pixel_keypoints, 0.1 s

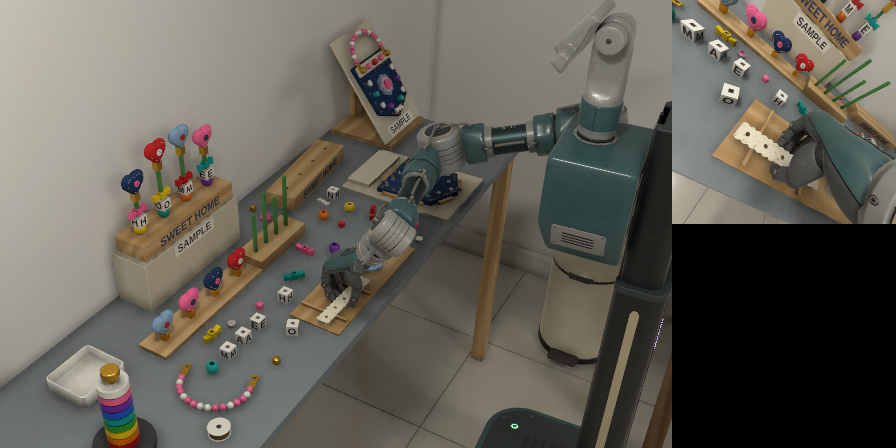R 11 155 1762, 0 82 57, -85 -30 43, 27, tips 16 22 124, 21 64 126, 4 64 125, -12 63 122, -28 64 109. Base. Camera 1155, 0 -82 -57

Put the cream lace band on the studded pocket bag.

R504540500511612502498605498t500507499i500499499m500502500r500499500l500498500
